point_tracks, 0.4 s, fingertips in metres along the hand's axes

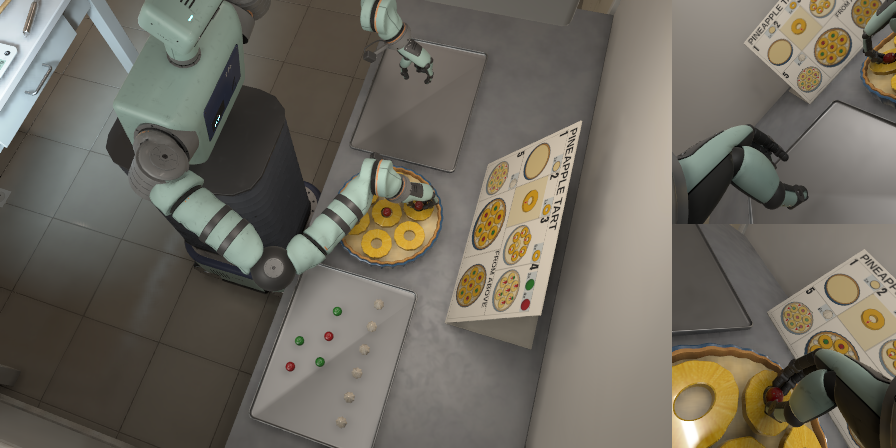R 198 -47 1360, 9 38 92, 100 -5 -8, 17, tips 13 24 105, 21 54 105, 6 53 105. L 197 -356 1390, 9 39 92, -94 -26 20, 24, tips 13 -14 105, 13 -65 106, 5 -37 62. Base. Camera 1293, -9 -38 -92
0: (420.2, 180.4, 1.250)
1: (410.3, 203.6, 1.362)
2: (425.9, 202.8, 1.359)
3 thumb: (0.013, 0.024, 0.105)
4 index: (0.021, 0.054, 0.105)
5 middle: (0.006, 0.053, 0.105)
10: (418.0, 43.7, 1.280)
11: (407.1, 75.0, 1.394)
12: (424.5, 78.9, 1.386)
13 thumb: (0.013, -0.014, 0.105)
14 index: (0.013, -0.065, 0.106)
15 middle: (0.005, -0.037, 0.062)
base: (0.000, 0.000, 0.000)

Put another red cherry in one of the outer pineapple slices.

0: (420.3, 178.7, 1.239)
1: (406.7, 202.4, 1.352)
2: (429.5, 201.1, 1.347)
3 thumb: (0.013, 0.015, 0.105)
4 index: (0.021, 0.062, 0.105)
5 middle: (0.006, 0.062, 0.105)
10: (418.1, 43.9, 1.280)
11: (407.1, 75.1, 1.395)
12: (424.6, 79.0, 1.386)
14 index: (0.013, -0.065, 0.105)
15 middle: (0.005, -0.036, 0.062)
